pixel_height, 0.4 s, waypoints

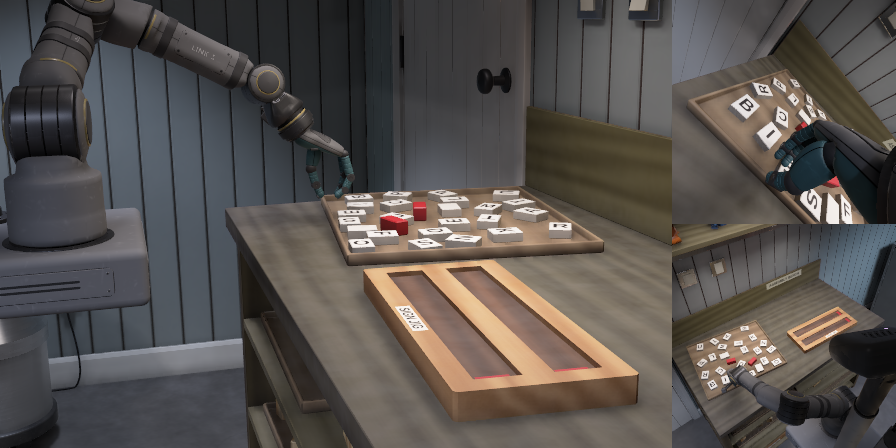R -21 317 1609, 0 100 0, 99 0 10, 17, tips 13 24 105, 18 55 105, 3 54 105. Base. Camera 369, -1 23 97, 100 3 0

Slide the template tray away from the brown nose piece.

R328207023500500500501t500501500i500499500m500498500 B500500500
